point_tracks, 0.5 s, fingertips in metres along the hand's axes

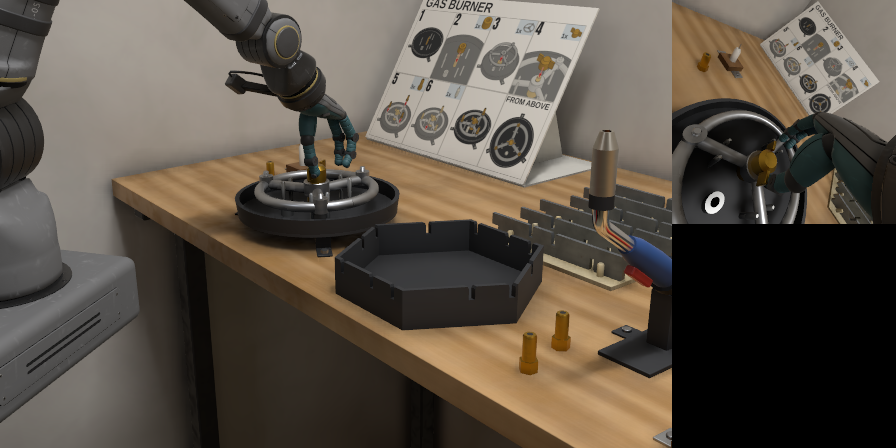R -13 -84 1215, 5 94 35, 65 -30 70, 47, tips 7 11 104, 17 71 106, 3 70 105. Base. Camera 1255, -2 -94 -33
0: (320.6, 76.8, 1.174)
1: (309.0, 168.9, 1.192)
2: (341.1, 156.9, 1.239)
3 thumb: (0.007, 0.011, 0.104)
4 index: (0.017, 0.071, 0.106)
5 middle: (0.003, 0.070, 0.105)
base: (0.000, 0.000, 0.000)

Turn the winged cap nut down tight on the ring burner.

0: (315.3, 76.4, 1.181)
1: (300.2, 168.3, 1.194)
2: (335.3, 156.7, 1.248)
3 thumb: (0.014, 0.004, 0.105)
